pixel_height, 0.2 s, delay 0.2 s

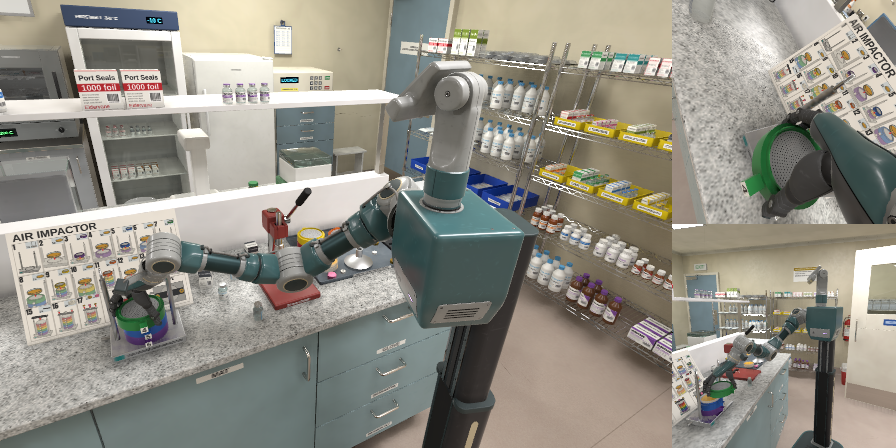R -448 650 749, 3 100 0, -93 3 37, 96, tips 10 -3 125, 32 109 119, 4 117 116, -21 112 116, -31 122 88. Base. Camera 789, 2 45 89, 100 -5 0

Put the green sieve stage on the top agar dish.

R138307121499500501489t499508501i500498501m500497501r499496501l502500500 B500500500
